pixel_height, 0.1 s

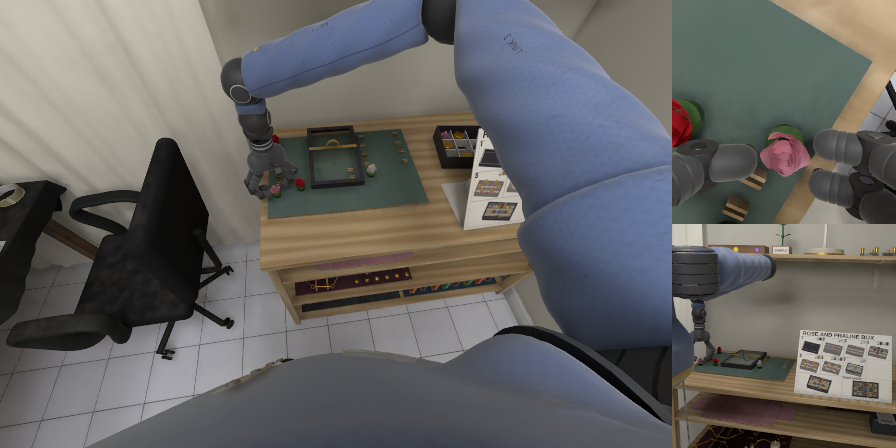R -199 675 577, 0 100 0, -85 0 -52, 36, tips 0 -30 159, 15 29 160, -15 28 160. Base. Head -6 57. Camera 715, 0 84 55, 100 0 0

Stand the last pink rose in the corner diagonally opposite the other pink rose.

R274188040500500500491t500505500i500495500m500495500 E501500
